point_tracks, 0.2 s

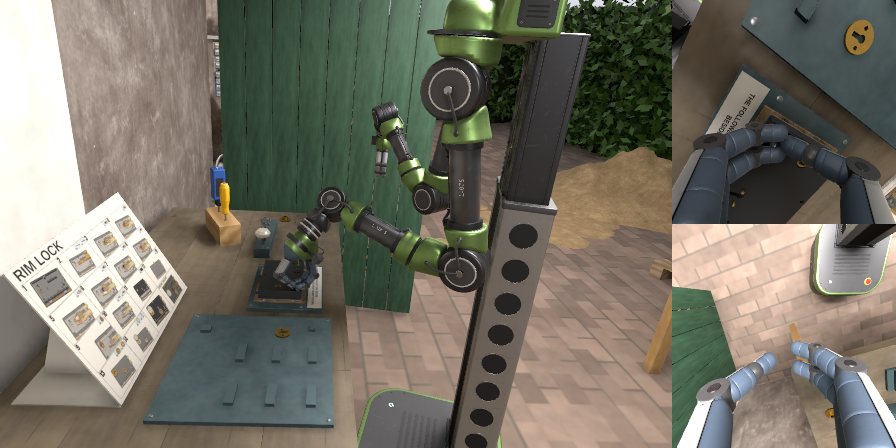R 173 -199 1703, -5 93 37, -19 35 -92, 16, tips 0 -17 146, 12 16 147, -12 16 146. L -106 164 1134, -18 94 29, -83 1 -55, 0, tips 0 6 129, 12 -5 131, -12 -5 130. Base. Camera 616, 6 -93 -37
0: (383.1, 139.4, 1.659)
1: (380.7, 169.6, 1.719)
2: (379.8, 171.9, 1.686)
3: (0.000, -0.017, 0.146)
4: (0.012, 0.016, 0.147)
5: (-0.012, 0.016, 0.146)
10: (300.5, 243.6, 1.099)
11: (289.6, 287.8, 1.128)
12: (296.5, 287.1, 1.139)
13: (0.000, 0.006, 0.129)
14: (0.012, -0.005, 0.131)
15: (-0.012, -0.005, 0.130)
base: (0.000, 0.000, 0.000)

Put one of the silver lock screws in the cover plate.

0: (383.1, 139.4, 1.659)
1: (380.7, 169.7, 1.719)
2: (379.7, 171.9, 1.686)
5: (-0.012, 0.015, 0.146)
10: (299.8, 243.7, 1.099)
11: (288.9, 287.8, 1.128)
12: (295.8, 287.1, 1.140)
14: (0.012, -0.005, 0.130)
15: (-0.012, -0.006, 0.130)
